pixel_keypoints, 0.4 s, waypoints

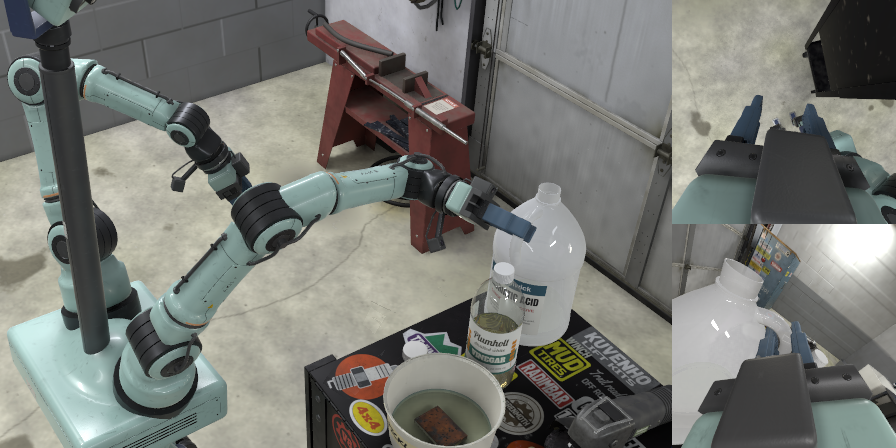R 302 10 1379, 75 41 -52, -47 -23 -85, 22. L -171 -36 1722, 47 66 58, 11 61 -78, 59. Camera 2138, 0 -79 -62

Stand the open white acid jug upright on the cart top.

R623464500687510493682506506 L382409500
